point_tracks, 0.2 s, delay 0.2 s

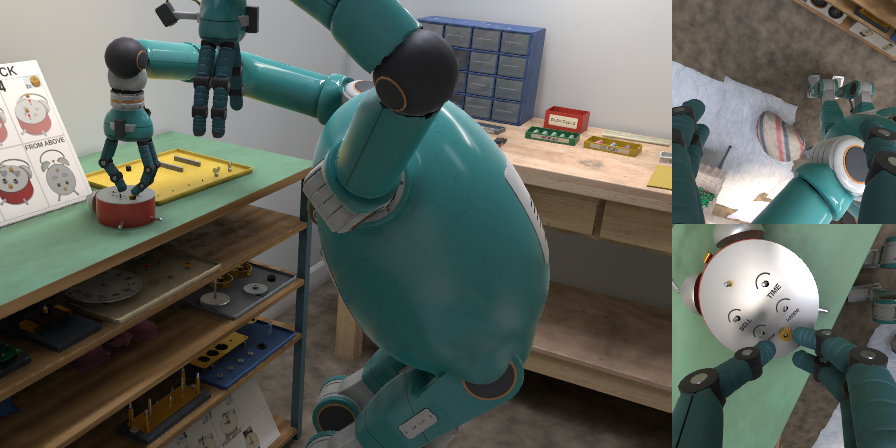R -383 -73 1467, -6 93 36, 99 11 -11, 14, tips 0 -16 145, 12 15 147, -12 15 147. L -143 -144 1005, -6 93 36, 11 -35 93, 126, tips 0 75 145, 12 -74 147, -12 -74 147. Base. Camera 559, 6 -93 -36
0: (127.1, 120.7, 1.424)
1: (120.4, 182.8, 1.469)
2: (137.8, 184.7, 1.465)
3: (0.000, -0.016, 0.145)
4: (0.012, 0.015, 0.147)
5: (-0.012, 0.015, 0.147)
10: (223.3, 13.7, 0.963)
11: (235.3, 98.8, 1.073)
12: (207.9, 123.5, 0.937)
13: (0.000, 0.075, 0.145)
14: (0.012, -0.074, 0.147)
15: (-0.012, -0.074, 0.147)
base: (0.000, 0.000, 0.000)

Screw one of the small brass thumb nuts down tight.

0: (126.4, 122.3, 1.417)
1: (119.3, 185.4, 1.457)
2: (137.9, 185.7, 1.462)
4: (0.012, 0.016, 0.147)
10: (223.2, 13.6, 0.963)
11: (235.3, 98.7, 1.073)
12: (207.8, 123.5, 0.937)
